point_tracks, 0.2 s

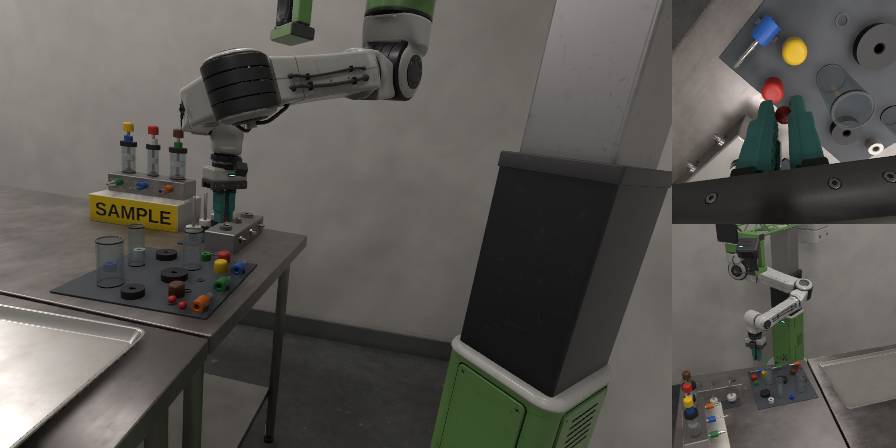R -277 -17 904, -12 96 24, -65 11 -75, 14. Base. Camera 373, 12 -96 -24
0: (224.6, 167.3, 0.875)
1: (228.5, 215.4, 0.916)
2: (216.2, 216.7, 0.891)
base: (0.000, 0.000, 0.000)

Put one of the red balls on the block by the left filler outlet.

0: (226.1, 159.9, 0.918)
1: (228.7, 206.0, 0.959)
2: (219.3, 207.0, 0.937)
